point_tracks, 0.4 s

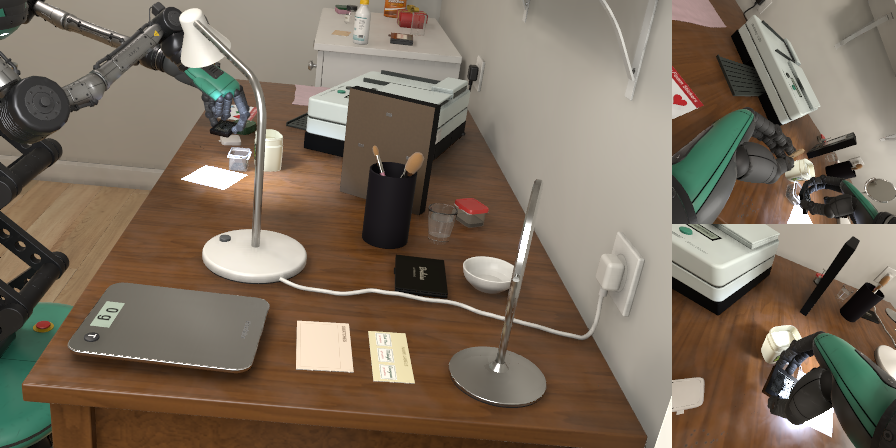R -223 -206 1515, -1 81 58, 93 22 -29, 37, tips 14 20 124, 24 72 125, 6 71 125, -10 43 56, -22 42 51. L -274 -333 1639, 51 42 -75, -81 -7 -58, 0, tips 14 -41 124, 24 -52 125, 6 -54 126, -11 -43 56, -22 -42 51. Base. Camera 529, 9 -91 -41
0: (220.6, 66.8, 1.445)
1: (213.1, 119.3, 1.523)
2: (237.8, 124.4, 1.507)
3: (0.014, 0.020, 0.124)
4: (0.024, 0.072, 0.125)
5: (0.006, 0.071, 0.125)
6: (-0.010, 0.043, 0.056)
7: (-0.022, 0.042, 0.051)
10: (190.8, 58.2, 1.730)
11: (206.4, 71.0, 1.634)
12: (214.6, 72.8, 1.645)
13: (0.014, -0.041, 0.124)
14: (0.024, -0.052, 0.125)
15: (0.006, -0.054, 0.126)
16: (-0.011, -0.043, 0.056)
17: (-0.022, -0.042, 0.051)
base: (0.000, 0.000, 0.000)

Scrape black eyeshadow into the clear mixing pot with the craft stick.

0: (223.4, 72.9, 1.423)
1: (227.9, 120.2, 1.517)
2: (243.7, 125.8, 1.498)
3: (0.016, 0.041, 0.119)
4: (0.023, 0.062, 0.123)
5: (0.005, 0.062, 0.121)
6: (-0.011, 0.042, 0.056)
7: (-0.022, 0.042, 0.050)
10: (190.9, 58.1, 1.730)
11: (206.5, 71.0, 1.634)
12: (214.7, 72.7, 1.645)
13: (0.018, -0.059, 0.117)
14: (0.021, -0.044, 0.121)
15: (0.006, -0.045, 0.121)
